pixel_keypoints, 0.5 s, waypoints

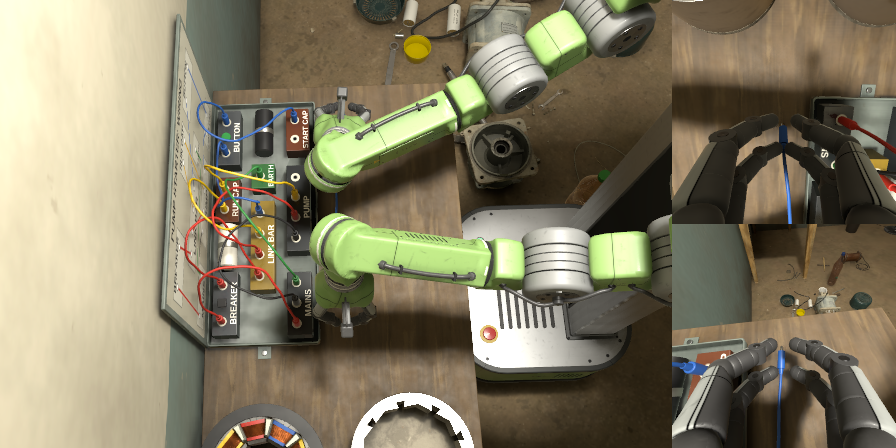R 15 -205 1362, 8 -43 90, 100 7 -5, 12, tips 18 -14 147, 18 14 147, -18 14 147, -18 -15 147. L 15 147 1213, 2 47 88, -100 2 1, 12, tips 18 14 147, 18 -14 147, -18 -9 146, -18 9 146. Base. Camera 1274, -2 -33 -94

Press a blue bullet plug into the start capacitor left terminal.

R504368500501338500514338500t500500500i500500500m500500501r500500500 L508585500497626500519625500i500500500m500510496r497488495 B500500500
